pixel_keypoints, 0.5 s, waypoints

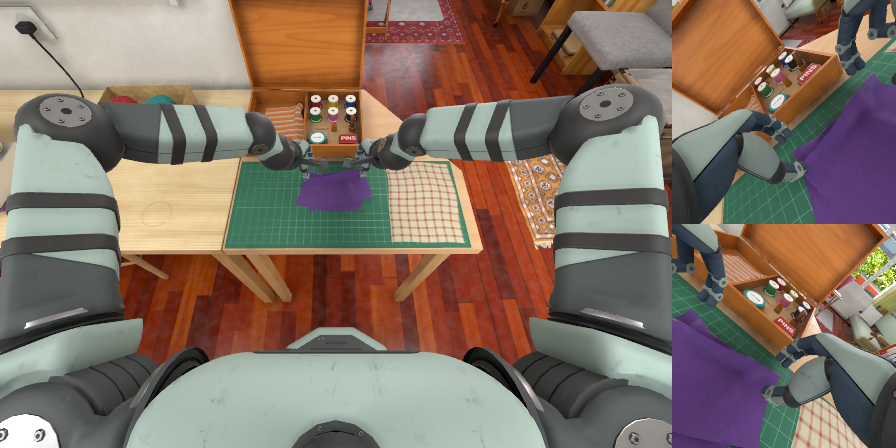R 66 -151 718, -21 43 88, -1 -90 44, 38, tips 12 14 105, 20 65 105, 5 65 106, -9 34 56. L -74 -147 719, 16 44 88, 0 89 -45, 39, tips 13 -14 105, 20 -65 105, 5 -65 105, -8 -34 56. Base. Head 0 62. Camera 1366, 0 -46 -89

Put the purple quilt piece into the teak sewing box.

R541386485531455466523427480t500500500i500500500m500500500r500500500 L464407458477474448478444464t500500500i500500500m500500500r500501500 B500500500
